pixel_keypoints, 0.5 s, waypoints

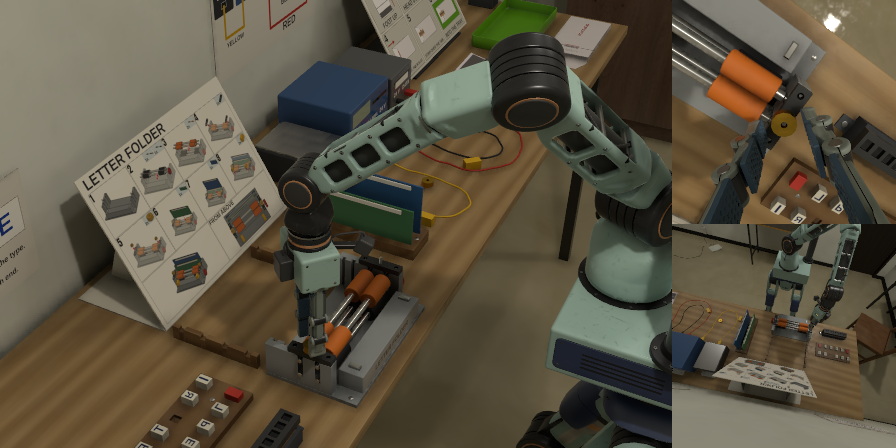R -39 170 1534, 0 81 59, 37 54 -75, 38. Base. Camera 1150, 0 -81 -58

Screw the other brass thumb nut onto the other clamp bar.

R517448580503526572529546581 B500500500
